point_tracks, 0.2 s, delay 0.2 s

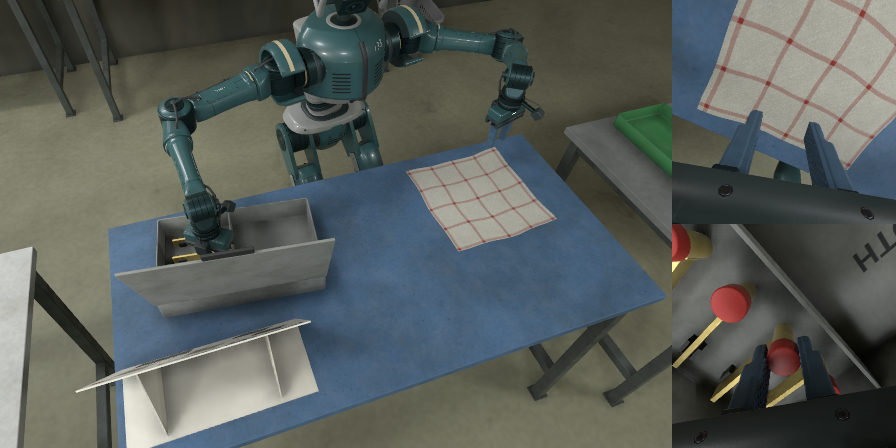R -311 93 1217, -2 63 78, 95 25 -17, 27. L 477 -253 1391, -2 64 77, -82 43 -37, 41. Base. Camera 1075, 2 -63 -77
0: (206.7, 230.4, 1.124)
1: (207.2, 256.6, 1.221)
2: (223.7, 261.4, 1.213)
10: (507.9, 103.9, 1.299)
11: (488.6, 141.4, 1.380)
12: (502.9, 134.0, 1.403)
base: (0.000, 0.000, 0.000)

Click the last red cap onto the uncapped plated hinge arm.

0: (207.0, 230.1, 1.124)
1: (212.2, 257.7, 1.218)
2: (219.2, 259.7, 1.215)
10: (512.0, 105.0, 1.299)
11: (492.3, 143.7, 1.376)
12: (506.7, 133.8, 1.406)
